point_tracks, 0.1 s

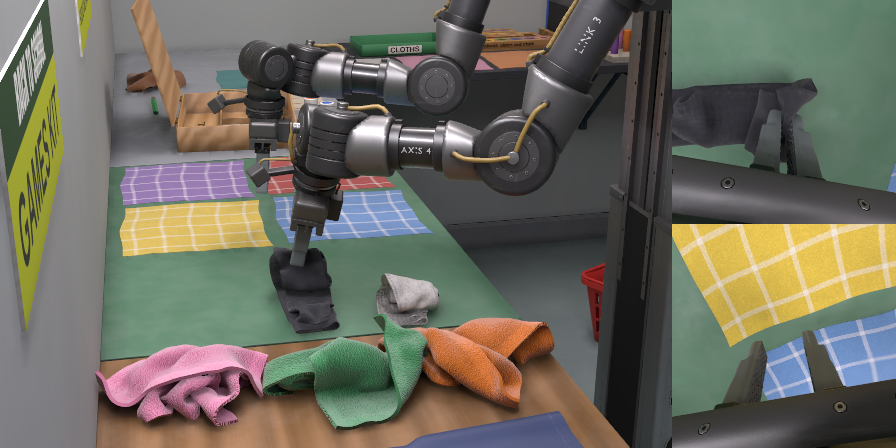R -129 -73 1810, -5 94 34, -3 -34 94, 36. L -55 45 1535, -20 83 52, 3 -52 85, 8. Base. Camera 1437, -1 -94 -34
0: (263.4, 114.3, 1.769)
1: (260.9, 186.2, 1.783)
2: (262.0, 176.4, 1.836)
10: (312.8, 184.7, 1.473)
11: (298.1, 248.5, 1.547)
12: (297.0, 258.8, 1.523)
base: (0.000, 0.000, 0.000)

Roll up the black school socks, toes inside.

0: (263.5, 114.2, 1.769)
1: (261.0, 186.1, 1.783)
2: (262.1, 176.4, 1.836)
10: (314.7, 190.3, 1.458)
11: (298.2, 249.8, 1.539)
12: (298.2, 261.6, 1.517)
base: (0.000, 0.000, -0.001)
